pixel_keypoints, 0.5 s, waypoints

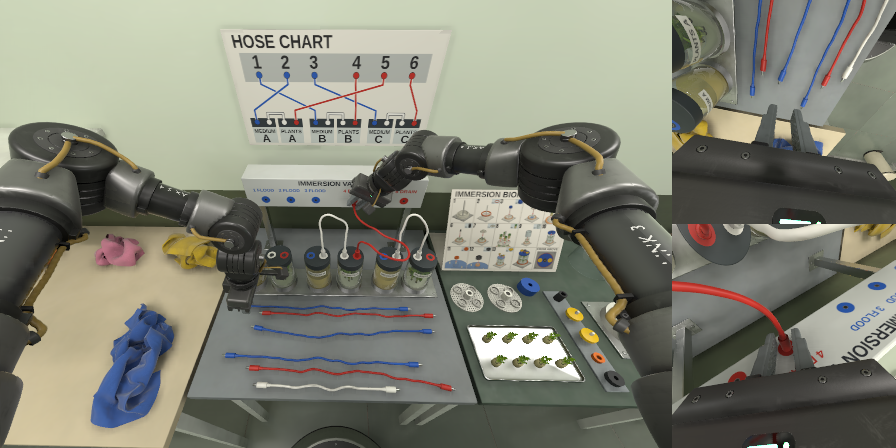R 58 -62 773, -43 31 85, -88 -35 -32, 21. L -228 208 645, -17 70 70, -2 71 -71, 21. Base. Head 0 45. Camera 781, 0 -71 -71

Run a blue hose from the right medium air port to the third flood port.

R546435454529466461517459460 L405580514407627513411605512 B500500500
